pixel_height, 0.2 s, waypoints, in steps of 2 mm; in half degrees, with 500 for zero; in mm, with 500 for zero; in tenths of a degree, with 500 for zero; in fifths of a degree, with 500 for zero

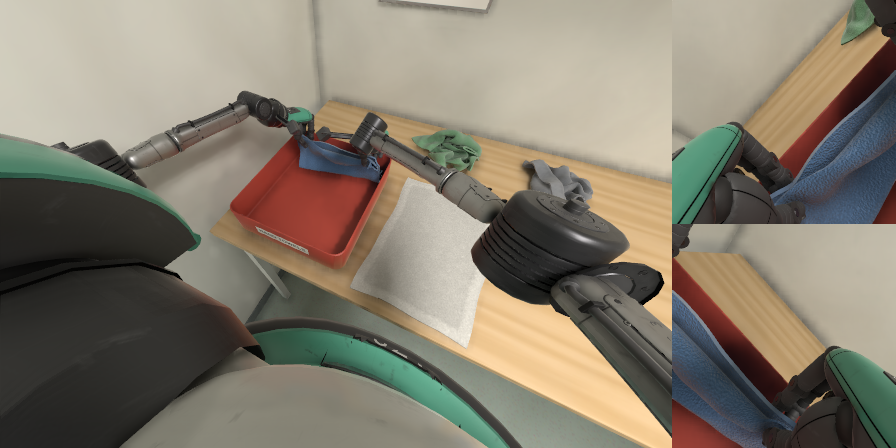R 78 460 529, 8 99 15, 19 -16 97, 7, tips 16 30 125, 22 52 126, 4 52 126, -13 48 122, -28 49 109. L -101 459 613, 8 98 16, -65 18 -74, 6, tips 17 -32 125, 20 -53 126, 4 -52 126, -13 -48 122, -27 -49 109. Base. Head 26 54. Camera 1359, -2 84 54, 100 2 0

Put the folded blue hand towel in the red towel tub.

R362166439502500499493t500517495i499489496m500496498r500499500l500500500 L305148440502499499494t500485495i499509497m500504498r500501499l500500500 B500500500 E500500
